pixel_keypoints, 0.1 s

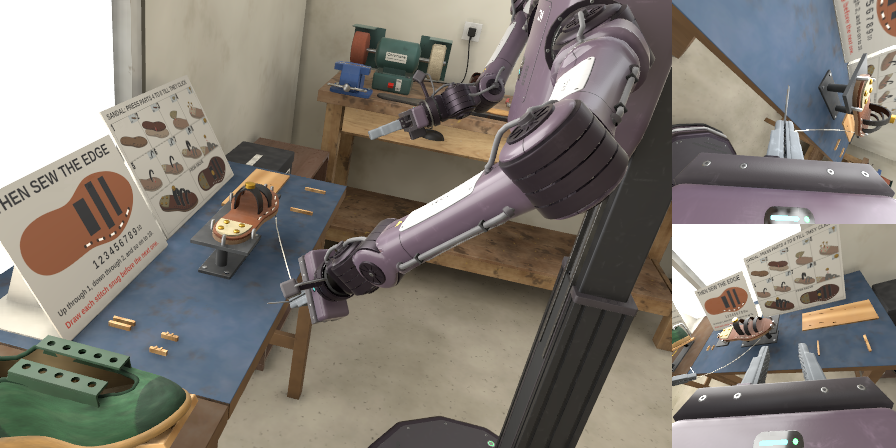R 90 -211 1340, -93 35 7, 1 -16 99, 40. L -68 133 1000, -50 34 80, -22 -94 26, 1. Base. Camera 646, 14 -89 -44

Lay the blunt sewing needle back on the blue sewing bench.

R585337500 L475575503448609501452621502 B500500500
